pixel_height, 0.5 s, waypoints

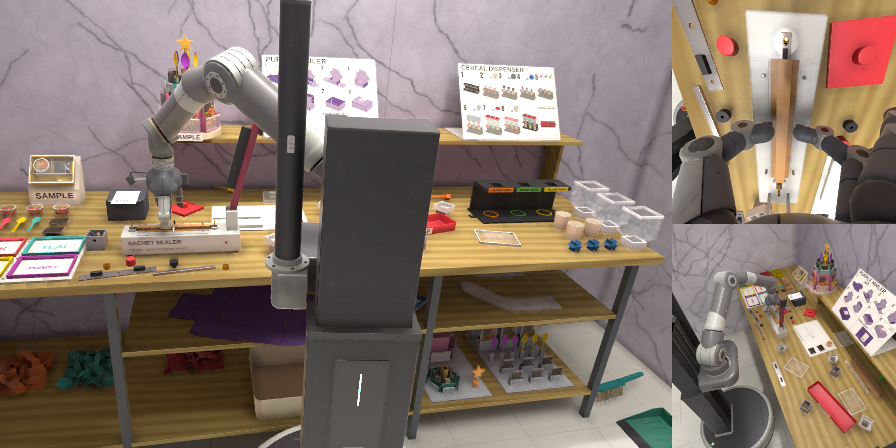R -458 652 1434, 0 100 0, -21 0 98, 22, tips 0 -24 158, 30 125 157, 0 22 160, -30 124 157. Base. Camera 739, 3 40 92, 100 -7 0

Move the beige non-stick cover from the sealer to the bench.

R166225077500500500497t500503500i500499500m500498500
